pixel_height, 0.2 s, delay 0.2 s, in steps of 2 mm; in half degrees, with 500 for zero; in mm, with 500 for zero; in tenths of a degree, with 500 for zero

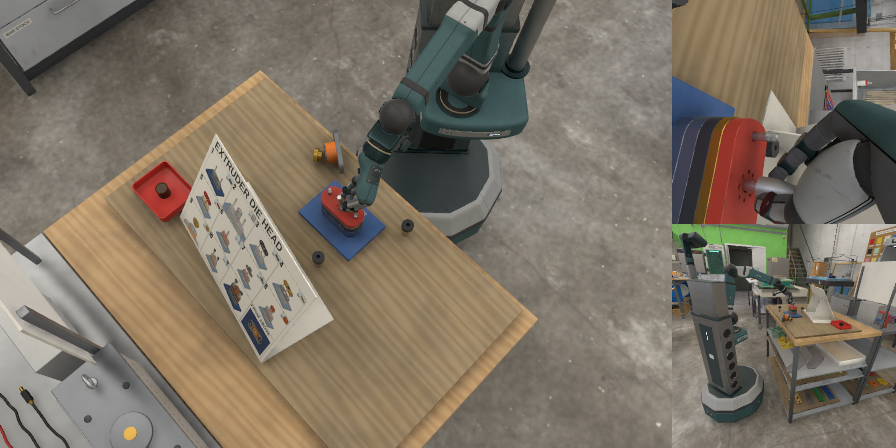R 32 1205 572, -62 79 -3, 4 0 -100, 4, tips 17 33 124, 18 60 126, 7 45 62. Base. Camera 2137, 1 92 39, 100 -1 0

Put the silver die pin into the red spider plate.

R343200465494500504496t503517494i501483494m500500500 B500500500
